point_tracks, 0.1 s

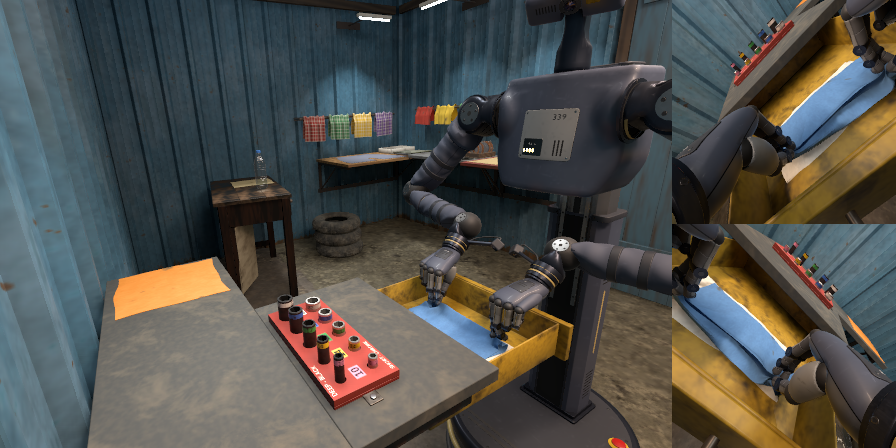R 260 196 928, -16 97 17, -75 -1 -66, 0, tips 17 33 123, 23 48 124, 7 44 124, -10 43 56, -22 41 51. L 353 240 774, -16 97 18, 93 9 36, 0, tips 16 -40 123, 23 -50 126, 5 -38 120, -10 -43 56, -22 -42 51. Base. Camera 1207, -5 -95 -29
0: (444.3, 254.2, 0.908)
1: (436.8, 297.7, 0.935)
2: (432.4, 298.8, 0.922)
3: (0.017, 0.033, 0.123)
4: (0.023, 0.048, 0.124)
5: (0.007, 0.044, 0.124)
6: (-0.010, 0.043, 0.056)
7: (-0.022, 0.041, 0.051)
10: (511.2, 281.3, 0.752)
11: (500.7, 333.0, 0.777)
12: (493.6, 333.2, 0.770)
13: (0.016, -0.040, 0.123)
14: (0.023, -0.050, 0.126)
15: (0.005, -0.038, 0.120)
16: (-0.010, -0.043, 0.056)
17: (-0.022, -0.042, 0.051)
base: (0.000, 0.000, 0.000)

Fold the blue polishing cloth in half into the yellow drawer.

0: (444.8, 253.9, 0.907)
1: (438.6, 297.0, 0.937)
2: (434.3, 298.4, 0.924)
3: (0.017, 0.050, 0.117)
4: (0.022, 0.042, 0.121)
5: (0.005, 0.037, 0.120)
6: (-0.010, 0.044, 0.055)
7: (-0.021, 0.041, 0.051)
10: (511.2, 281.3, 0.752)
11: (500.6, 333.0, 0.778)
12: (493.6, 333.2, 0.770)
13: (0.018, -0.056, 0.116)
14: (0.020, -0.038, 0.121)
15: (0.005, -0.037, 0.119)
17: (-0.021, -0.041, 0.051)
